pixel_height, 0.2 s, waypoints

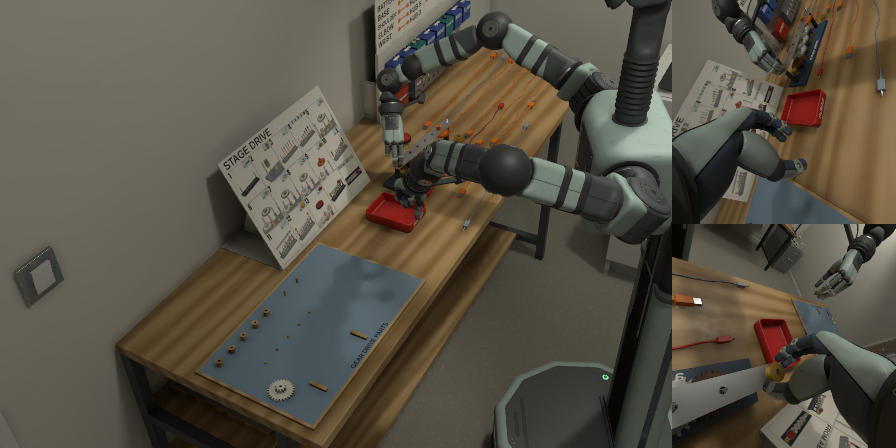R 90 1102 1677, 1 100 0, -4 0 -100, 29, tips 12 18 104, 19 60 105, 6 60 105, -8 33 53. L 108 1066 1404, 0 100 0, 36 0 -93, 36, tips 13 -15 104, 20 -63 105, 6 -64 105, -9 -34 56. Base. Camera 1203, -4 62 79, 100 7 0

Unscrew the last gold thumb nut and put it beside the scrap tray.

R396157101500552501501t500500500i500500500m500500500r500500502 L411208137500500500501t500500500i500500500m500500500r500500500 B500500500
